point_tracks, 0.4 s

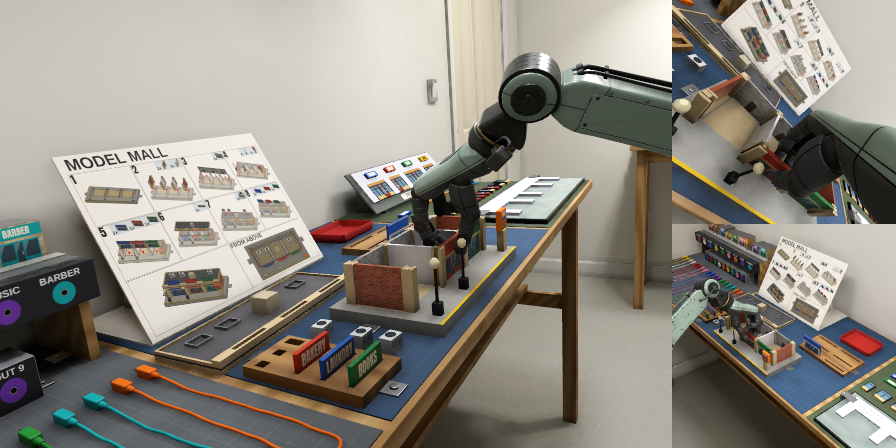R 177 29 778, 20 88 43, -82 -10 57, 14, tips 19 39 149, 31 72 150, 8 72 150, -13 49 72. Base. Camera 281, -10 -97 -21
0: (440.0, 170.5, 0.727)
1: (458.6, 243.1, 0.769)
2: (438.0, 240.5, 0.788)
3: (0.019, 0.039, 0.149)
4: (0.031, 0.072, 0.150)
5: (0.008, 0.072, 0.150)
6: (-0.013, 0.049, 0.072)
base: (0.000, 0.000, 0.000)

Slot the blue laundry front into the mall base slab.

0: (437.6, 151.2, 0.724)
1: (456.1, 225.1, 0.766)
2: (436.0, 223.0, 0.785)
3: (0.019, 0.040, 0.149)
4: (0.031, 0.073, 0.150)
5: (0.008, 0.073, 0.150)
6: (-0.013, 0.049, 0.079)
